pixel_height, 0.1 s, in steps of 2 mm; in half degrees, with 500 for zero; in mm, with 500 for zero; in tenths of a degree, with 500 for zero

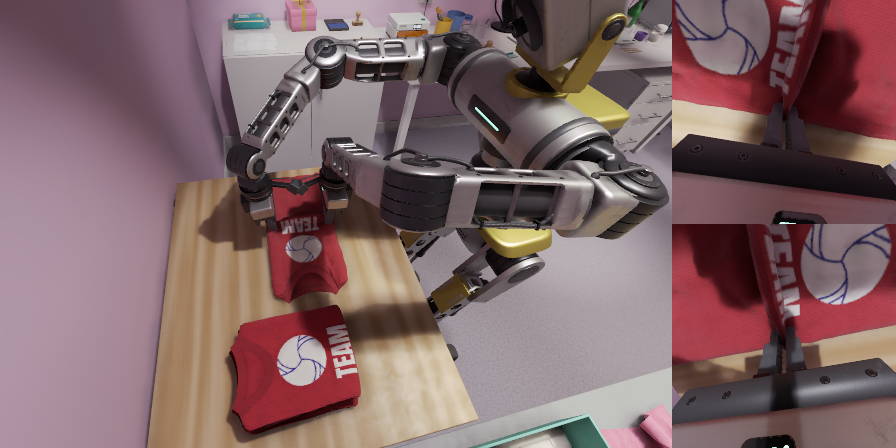R -130 623 491, 13 99 4, 22 1 -98, 7. L 10 623 520, -8 100 -2, -21 0 98, 6. Base. Camera 1455, 4 78 62, 100 -5 0

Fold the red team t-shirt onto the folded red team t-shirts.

R271219425500500500498 L327212424500500500499
